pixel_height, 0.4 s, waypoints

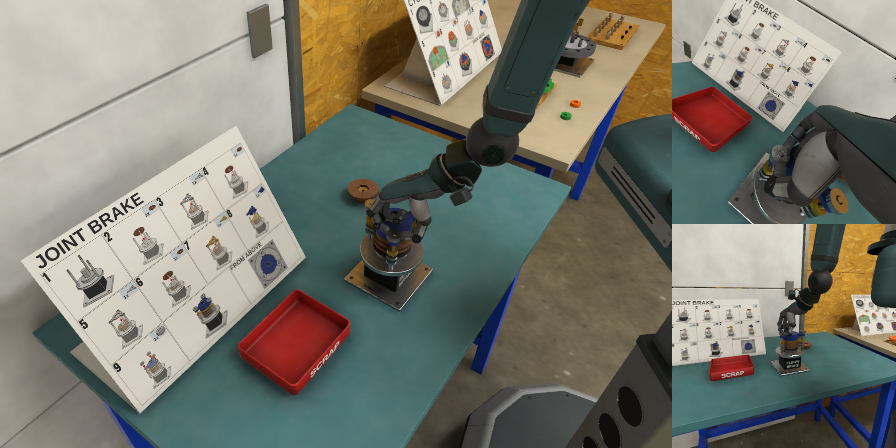R 99 637 642, -12 97 -22, -88 0 48, 10, tips 18 28 106, 18 63 107, 7 43 72. Base. Camera 790, 0 69 73, 100 0 0

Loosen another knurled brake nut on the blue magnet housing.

R393237154518474493490t502527485i506473482m500500496 B500500500
